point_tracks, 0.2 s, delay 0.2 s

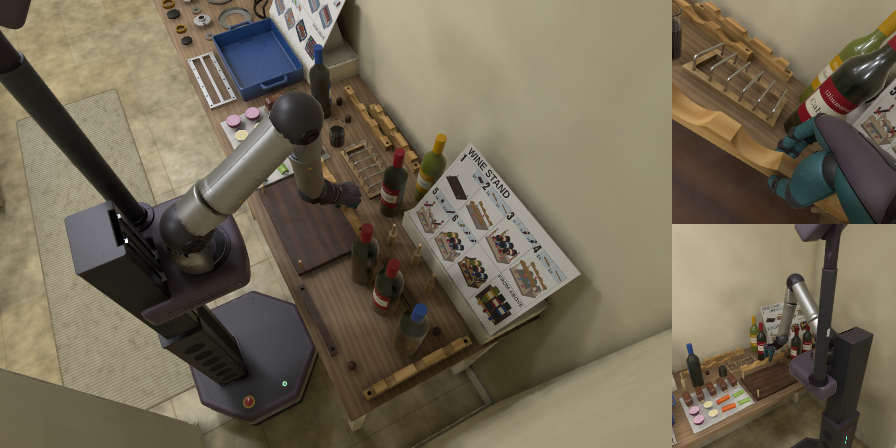R 26 -67 1365, -2 41 91, 88 -42 21, 19, tips 15 28 124, 23 61 126, 6 61 125, -10 43 56, -22 41 51. Base. Camera 1255, -2 -49 -87
0: (344.7, 182.3, 1.256)
1: (337.9, 204.1, 1.361)
2: (348.7, 198.9, 1.369)
3: (0.015, 0.028, 0.124)
4: (0.023, 0.061, 0.126)
5: (0.006, 0.061, 0.125)
6: (-0.010, 0.043, 0.056)
7: (-0.022, 0.041, 0.051)
base: (0.000, 0.000, 0.000)

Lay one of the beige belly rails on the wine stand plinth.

0: (344.0, 184.4, 1.268)
1: (339.7, 205.0, 1.375)
2: (346.4, 201.9, 1.380)
3: (0.018, 0.049, 0.117)
4: (0.021, 0.047, 0.121)
5: (0.005, 0.054, 0.123)
6: (-0.010, 0.042, 0.056)
7: (-0.021, 0.041, 0.052)
